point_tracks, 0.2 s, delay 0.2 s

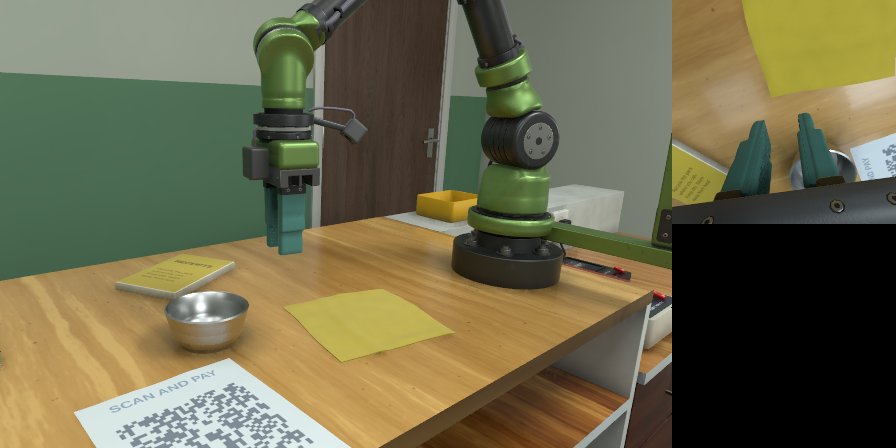R -63 19 621, -2 97 24, 48 22 -85, 27. Camera 264, 3 -97 -24
0: (282.8, 139.8, 0.591)
1: (276.0, 234.2, 0.641)
2: (291.0, 243.9, 0.601)

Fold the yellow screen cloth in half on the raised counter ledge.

0: (330.0, 145.1, 0.646)
1: (319.4, 231.8, 0.695)
2: (335.9, 240.5, 0.655)
